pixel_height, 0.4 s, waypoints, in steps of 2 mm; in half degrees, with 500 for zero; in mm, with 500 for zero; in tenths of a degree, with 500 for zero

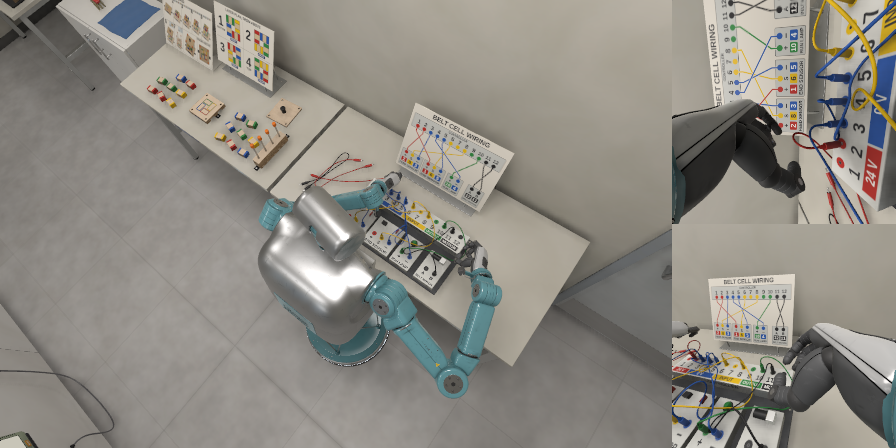R 264 1326 445, -51 70 50, 70 0 72, 9, tips 17 30 106, 18 64 108, 7 44 75. L 20 1405 797, -24 74 63, -91 6 -42, 32, tips 16 -14 111, 16 -78 110, 7 -43 74. Base. Camera 2387, -12 91 39, 99 13 0

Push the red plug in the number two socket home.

R459250531500500500499t500500500m500500500 L384178491510504507479t501485495i502513498m500500500
